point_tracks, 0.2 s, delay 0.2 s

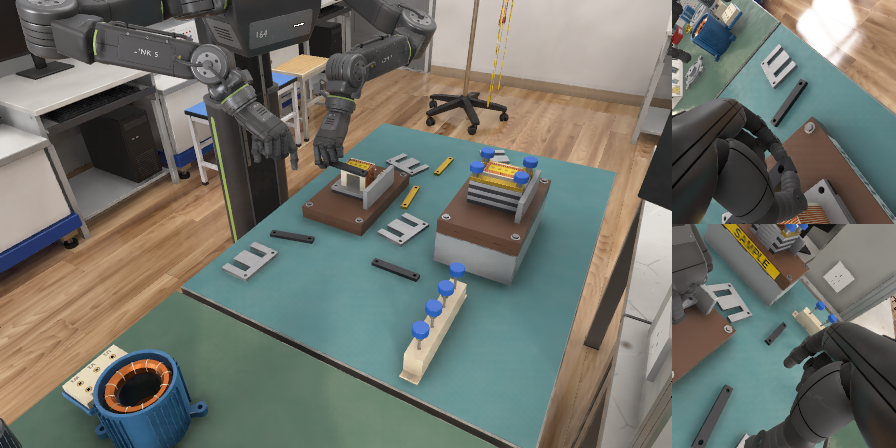R -115 -120 920, 3 81 59, 91 22 -36, 46, tips 13 -1 105, 13 80 105, 5 37 62, -8 34 55, -18 33 50. L -12 -130 1064, 14 77 62, 51 -60 62, 5, tips 15 -26 90, 15 -50 92, 5 -38 53, -9 -36 47, -18 -35 42. Base. Camera 617, -3 -81 -58
0: (267.5, 99.6, 0.850)
1: (259.7, 156.9, 0.932)
2: (289.7, 163.1, 0.908)
3: (0.013, -0.001, 0.105)
4: (0.013, 0.080, 0.105)
5: (0.005, 0.037, 0.062)
6: (-0.008, 0.034, 0.055)
7: (-0.018, 0.033, 0.050)
10: (320.7, 114.3, 0.989)
11: (332.3, 160.9, 1.071)
12: (326.4, 166.8, 1.056)
13: (0.015, -0.026, 0.090)
14: (0.015, -0.050, 0.092)
15: (0.005, -0.038, 0.053)
16: (-0.009, -0.036, 0.047)
17: (-0.018, -0.035, 0.042)
base: (0.000, 0.000, 0.000)

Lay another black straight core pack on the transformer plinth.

0: (267.5, 99.5, 0.850)
1: (259.8, 156.9, 0.932)
2: (289.8, 163.1, 0.908)
6: (-0.008, 0.033, 0.055)
10: (322.8, 130.4, 1.011)
11: (333.6, 175.6, 1.091)
12: (328.9, 180.3, 1.079)
13: (0.016, -0.044, 0.080)
14: (0.019, -0.033, 0.080)
16: (-0.009, -0.036, 0.046)
17: (-0.018, -0.035, 0.043)
